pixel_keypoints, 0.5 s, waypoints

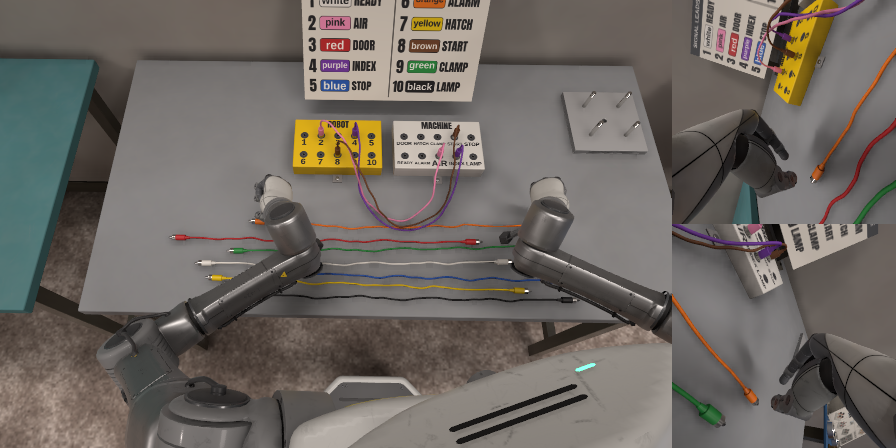R 487 -29 1064, 57 33 76, 1 -92 39, 9, tips 16 32 135, 17 68 135, 7 47 80, -11 44 72. L -168 -39 1070, -56 23 79, -17 91 -39, 9, tips 15 -32 134, 17 -69 136, 7 -46 80, -11 -43 71. Base. Camera 1040, 0 -40 -92

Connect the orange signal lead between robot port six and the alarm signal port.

R701455506716496503714475505t500500500i500500500m500499500r499501500 L451457505422490502426469505t500500500i500500500m500500500r500500500 B500500500
